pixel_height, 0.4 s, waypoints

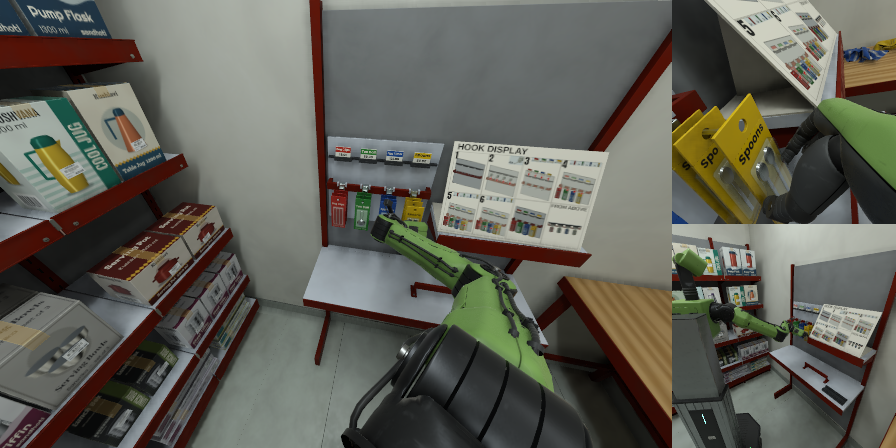R 284 524 647, 19 61 77, 97 -2 -23, 26, tips 15 18 124, 15 73 125, 7 45 63, -10 43 56. Base. Head -44 38. Camera 833, 0 62 79, 100 0 0

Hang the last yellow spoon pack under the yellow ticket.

R411224308499498503486t501510498i501490498r500500500 B500500500 E500500
